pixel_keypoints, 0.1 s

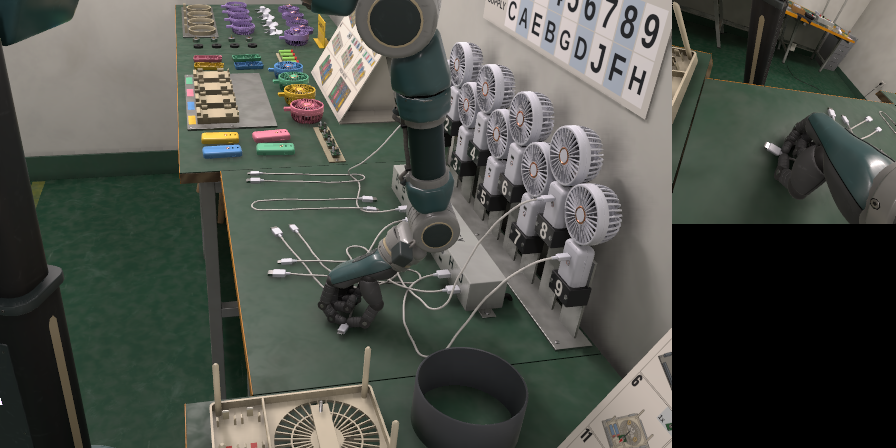R 14 163 1058, -12 95 29, -94 -20 27, 0, tips 18 38 105, 19 52 107, 6 44 71, -9 40 63, -21 39 56. Base. Camera 1470, 4 -86 -51

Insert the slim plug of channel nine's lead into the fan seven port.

R518541498515650497500645498t501512494i502489493m500500498r500500498l500501498 B500500500
